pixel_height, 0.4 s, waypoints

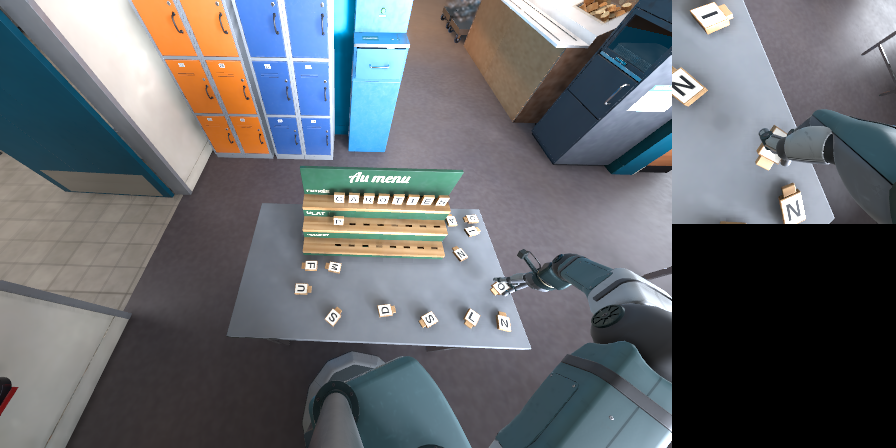R 578 784 217, -54 81 -23, 74 59 32, 0, tips 57 58 111, 20 42 64, 6 51 119. Base. Head 70 58. Camera 828, 0 84 54, 100 0 0

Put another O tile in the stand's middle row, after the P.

R495275087520486480500t496501501i500500500m500499499 B500500500 E500500
